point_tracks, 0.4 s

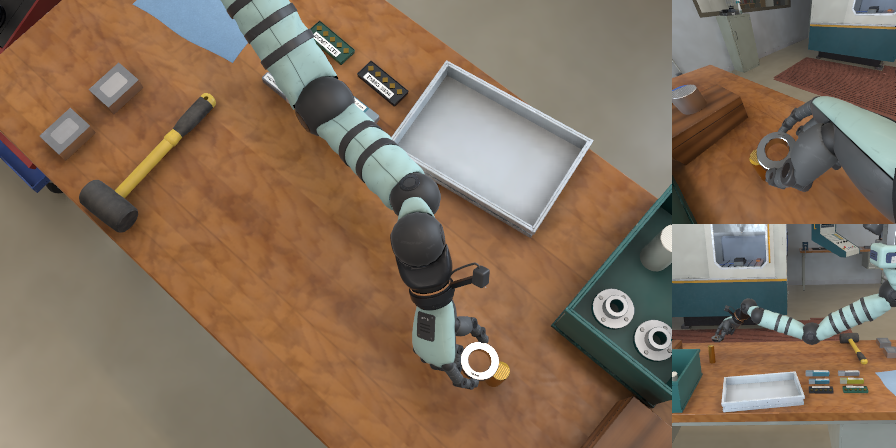R 214 210 1167, 63 40 67, -37 91 -20, 34, tips 15 13 124, 23 80 125, 5 45 63, -12 43 56, -28 40 51. Base. Camera 1310, -7 -32 -94
0: (431.3, 335.1, 1.087)
1: (479.3, 342.2, 1.172)
2: (467.8, 375.5, 1.161)
3: (0.015, 0.013, 0.124)
4: (0.023, 0.080, 0.125)
5: (0.005, 0.045, 0.063)
6: (-0.012, 0.043, 0.056)
7: (-0.028, 0.040, 0.051)
base: (0.000, 0.000, 0.000)

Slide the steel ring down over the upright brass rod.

0: (454.4, 342.9, 1.093)
1: (499.1, 354.1, 1.176)
2: (490.9, 378.2, 1.168)
3: (0.020, 0.040, 0.119)
4: (0.021, 0.052, 0.119)
